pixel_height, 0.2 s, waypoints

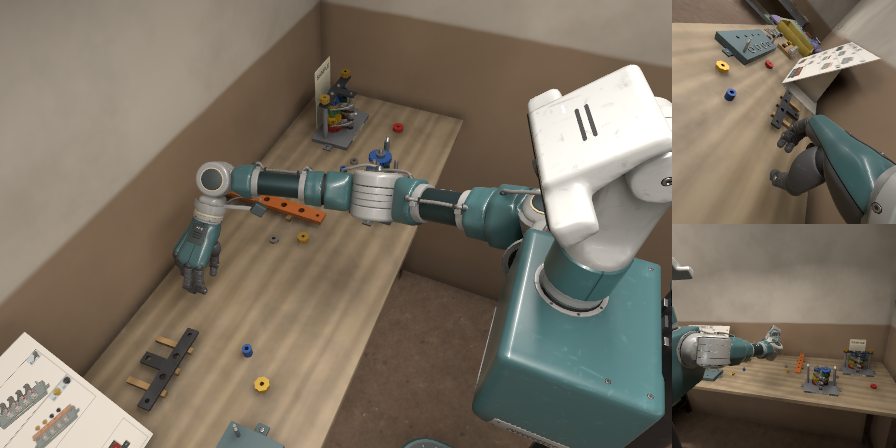R -276 855 618, -7 100 -5, -36 -8 -93, 34, tips 15 22 124, 24 72 125, 6 72 125, -10 40 66, -22 39 60. Base. Camera 924, 0 74 67, 100 0 0

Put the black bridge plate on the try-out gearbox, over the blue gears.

R206278069500500500501t500500500i500499500m500500500r499500500l500500500 B507555500
